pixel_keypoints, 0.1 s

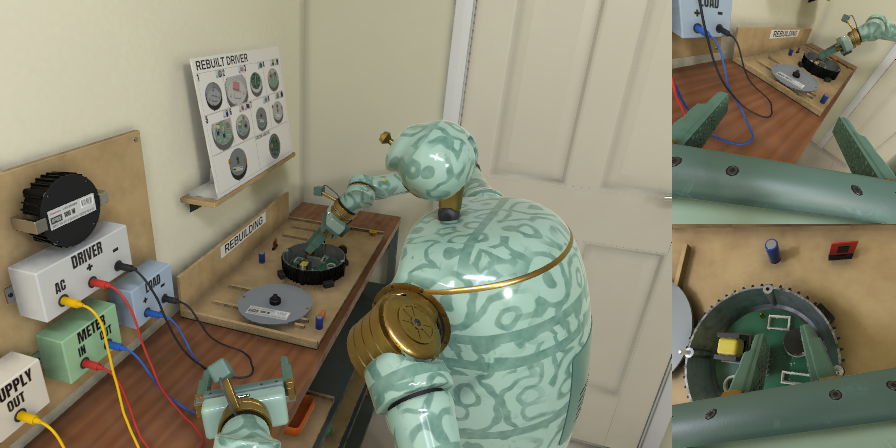R -69 59 1364, -65 69 33, 3 -41 91, 34. L -140 233 778, -16 -22 96, 98 -14 13, 110. Base. Camera 677, 3 -92 -40

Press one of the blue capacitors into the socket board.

R506484476478539468476526469 L409787500 B500500500
